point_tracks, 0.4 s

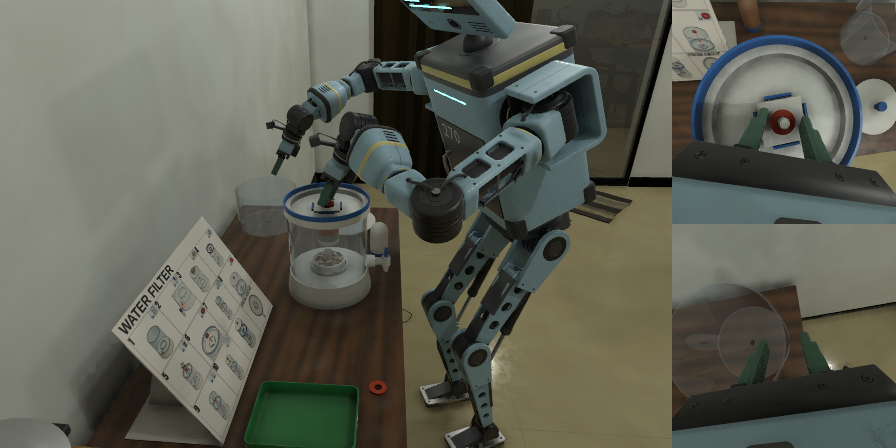R -215 -198 1700, -45 78 44, 5 -46 88, 44. L -23 -68 1209, -37 73 57, 39 -44 81, 44. Base. Camera 761, -3 -89 -46
0: (288.6, 139.3, 1.647)
1: (273.6, 171.1, 1.671)
2: (276.6, 164.7, 1.728)
10: (343.4, 158.4, 1.140)
11: (330.8, 191.7, 1.235)
12: (320.6, 201.6, 1.183)
base: (0.000, 0.000, 0.000)

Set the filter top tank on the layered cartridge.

0: (282.0, 152.6, 1.669)
1: (267.3, 183.9, 1.694)
2: (270.4, 177.2, 1.750)
10: (342.9, 148.1, 1.129)
11: (330.2, 182.6, 1.223)
12: (319.9, 192.1, 1.171)
